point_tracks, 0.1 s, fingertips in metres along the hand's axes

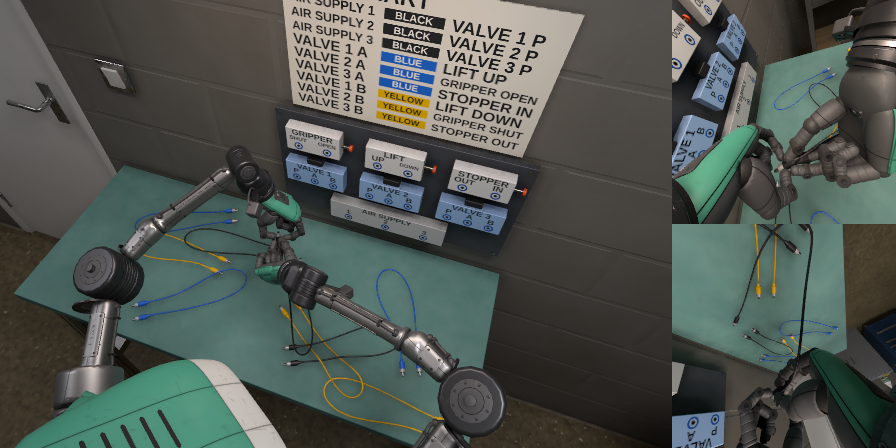R -124 44 1042, -15 -72 68, -55 63 55, 4, tips 15 40 124, 24 60 125, 6 58 127, -10 40 57, -21 41 52. L -131 35 1067, -26 70 66, -94 -4 -33, 5, tips 19 -33 104, 19 -61 107, 6 -45 63, -10 -43 56, -22 -42 51. Base. Camera 1104, -1 -59 -80
0: (283.2, 286.9, 0.960)
1: (281.6, 239.7, 1.035)
2: (276.4, 246.2, 1.048)
3 thumb: (0.015, 0.040, 0.124)
4 index: (0.024, 0.060, 0.125)
5 middle: (0.006, 0.058, 0.127)
6 ring: (-0.010, 0.040, 0.057)
7 little: (-0.021, 0.041, 0.052)
10: (287.4, 199.8, 0.987)
11: (271.5, 238.3, 1.063)
12: (282.5, 238.7, 1.071)
13 thumb: (0.019, -0.033, 0.104)
14 index: (0.019, -0.061, 0.107)
15 middle: (0.006, -0.045, 0.063)
16 ring: (-0.010, -0.043, 0.056)
17 little: (-0.022, -0.042, 0.051)
base: (0.000, 0.000, 0.000)

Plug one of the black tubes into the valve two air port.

0: (283.3, 286.7, 0.960)
1: (281.4, 239.9, 1.036)
2: (277.0, 245.4, 1.047)
3 thumb: (0.017, 0.055, 0.118)
4 index: (0.022, 0.052, 0.122)
5 middle: (0.006, 0.046, 0.121)
6 ring: (-0.010, 0.041, 0.056)
10: (287.2, 200.1, 0.988)
11: (269.0, 238.5, 1.062)
12: (284.7, 239.0, 1.073)
13 thumb: (0.017, -0.024, 0.107)
14 index: (0.018, -0.067, 0.108)
15 middle: (0.006, -0.045, 0.069)
16 ring: (-0.010, -0.041, 0.061)
17 little: (-0.022, -0.040, 0.056)
